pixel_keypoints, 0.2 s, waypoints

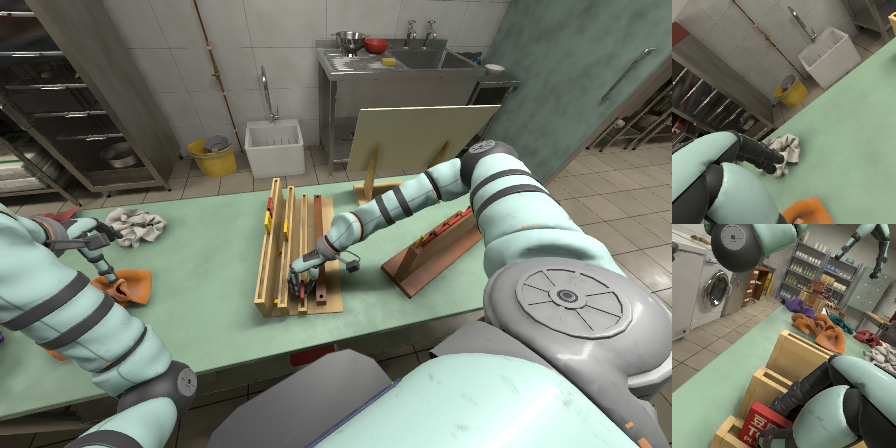R -87 164 560, -15 89 43, -98 -7 -20, 5, tips 13 28 105, 20 46 107, 5 45 106. L -404 57 406, -4 64 77, 48 69 -55, 81, tips 13 10 103, 18 -89 104, 3 -90 105. Base. Head -29 46. Camera 604, 4 -64 -77

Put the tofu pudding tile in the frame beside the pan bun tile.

R468535495469595495461595498t501514495i499496497m500497497 L217477501 B500500500 E502500
